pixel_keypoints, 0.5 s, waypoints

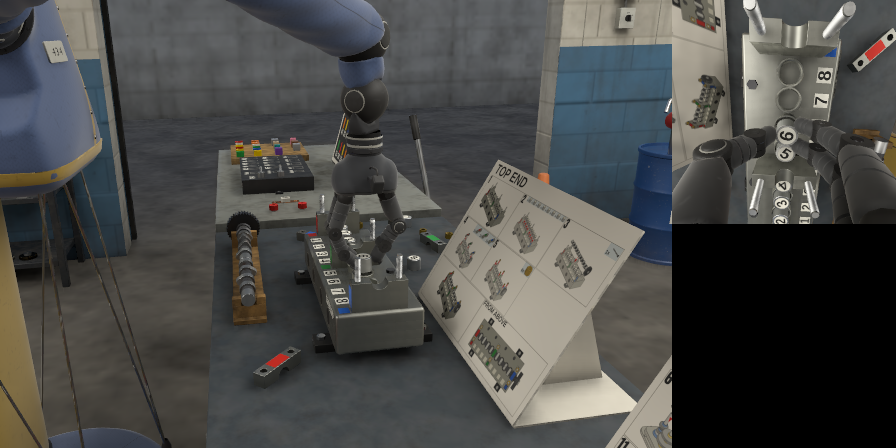R 50 50 1051, 2 95 32, -99 7 -15, 20, tips 0 -21 176, 15 22 178, -15 21 178. Base. Camera 513, -2 -95 -31

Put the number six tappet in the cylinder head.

R528452503535550502521552504t500506498i500494498m500496498
